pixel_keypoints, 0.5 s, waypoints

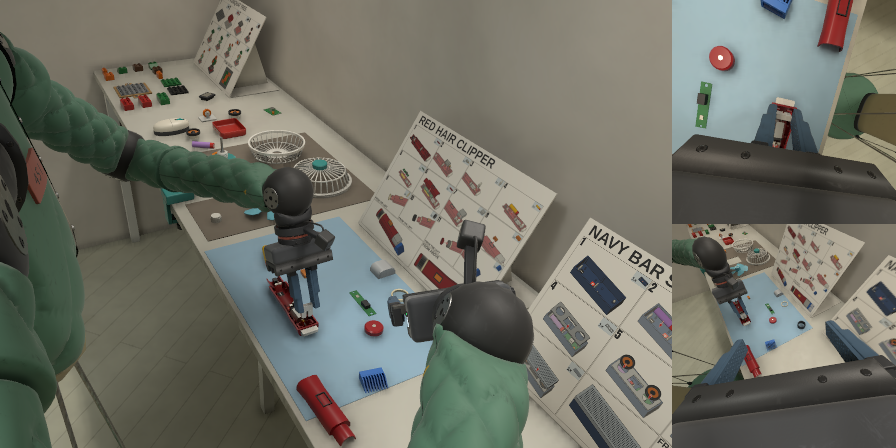R 133 93 761, 0 -2 100, 99 -15 0, 110. L -53 144 1109, 14 96 25, -88 24 -41, 21. Camera 785, 3 -84 -54

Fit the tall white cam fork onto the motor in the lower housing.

R624633501553621501655597501 L459527504460624506477615503
